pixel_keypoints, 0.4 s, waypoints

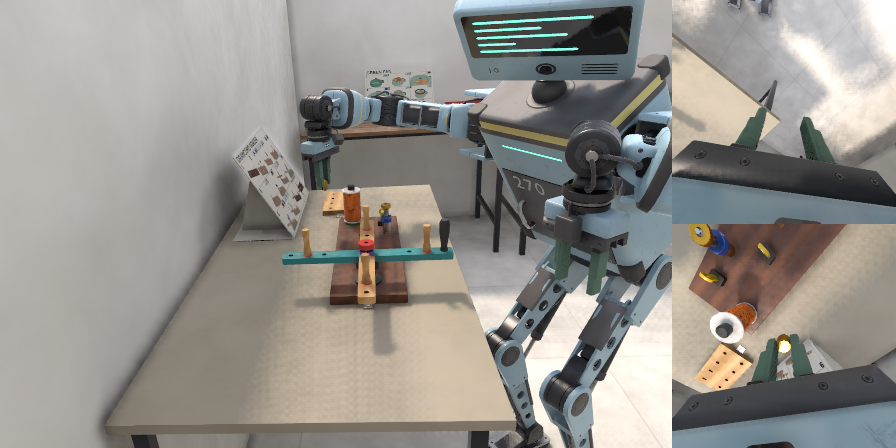R -35 -123 1433, 8 92 38, -61 35 -71, 18. L 377 85 782, 7 92 38, 45 31 -84, 48. Base. Camera 617, -7 -92 -38

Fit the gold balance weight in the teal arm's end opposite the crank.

R467389402474454402469457409 L747473500758593500721567500 B500500500
